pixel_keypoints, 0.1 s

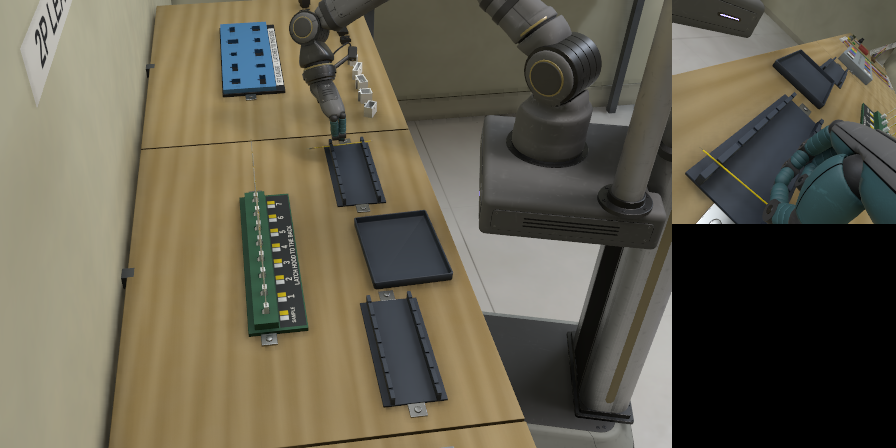R 6 -168 1500, 12 76 64, 21 61 -76, 0, tips 14 33 91, 16 43 92, 6 37 62. Base. Camera 1647, 0 -78 -63

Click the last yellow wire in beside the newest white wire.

R493311513499384512501392513t501502498i501497498m500500498 B500500500
